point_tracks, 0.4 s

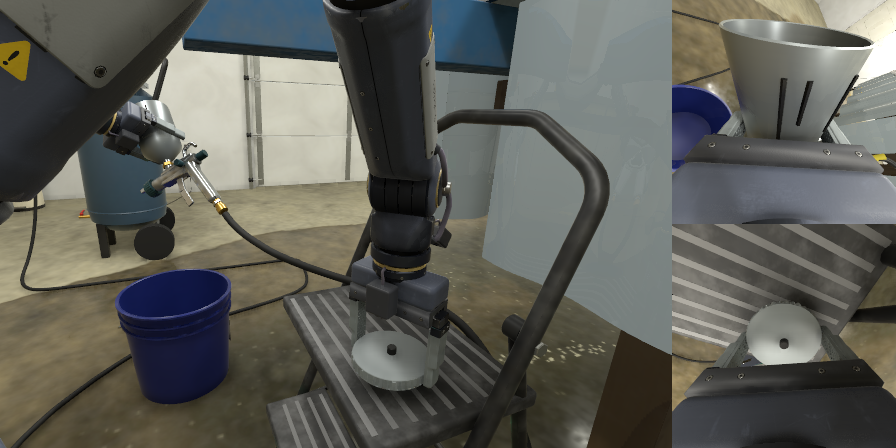R 73 170 470, -2 96 29, 76 21 -62, 99. L -405 -185 873, 58 25 77, 75 -53 -39, 87. Camera 802, 2 -96 -29
0: (397.8, 269.0, 0.435)
1: (354.7, 335.9, 0.507)
2: (433.6, 375.8, 0.433)
10: (114.2, 122.9, 0.780)
11: (179.7, 132.1, 0.852)
12: (154.4, 159.5, 0.894)

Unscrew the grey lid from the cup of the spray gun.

0: (396.4, 281.4, 0.442)
1: (356.8, 346.8, 0.511)
2: (428.1, 384.5, 0.443)
10: (124.8, 153.8, 0.805)
11: (186.5, 162.7, 0.876)
12: (164.0, 187.2, 0.912)
